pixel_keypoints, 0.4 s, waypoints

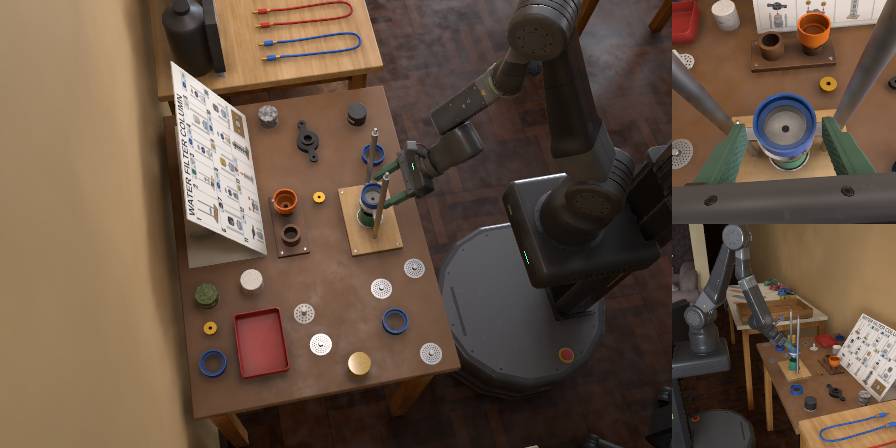R 109 -79 1532, -74 41 53, -20 -89 42, 66. Base. Camera 1499, 3 -43 -90

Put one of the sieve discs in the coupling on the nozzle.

R608430490570487491562445489 B500500500
